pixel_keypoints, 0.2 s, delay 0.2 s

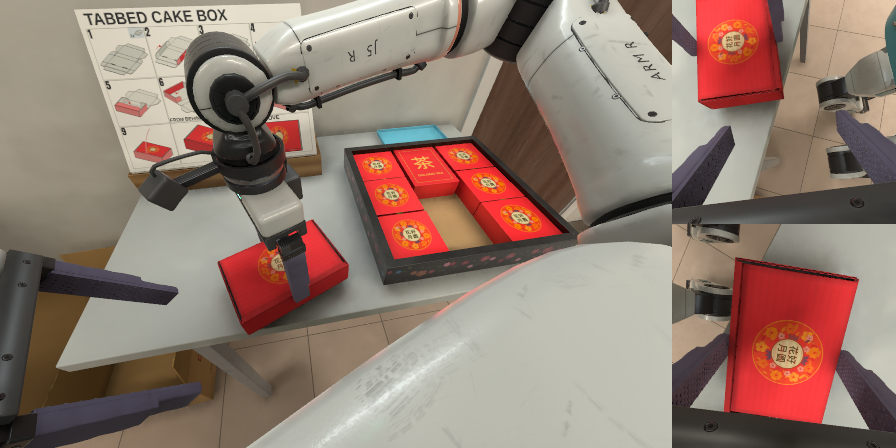R -86 58 396, 0 66 75, -55 -63 56, 118. L -182 128 278, 42 38 83, 54 63 -56, 113. Base. Head -32 48. Camera 405, 0 -67 -74

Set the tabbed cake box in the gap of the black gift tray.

R441399356467564366447462410 L102650305265812327264600404 B500500500 E501500
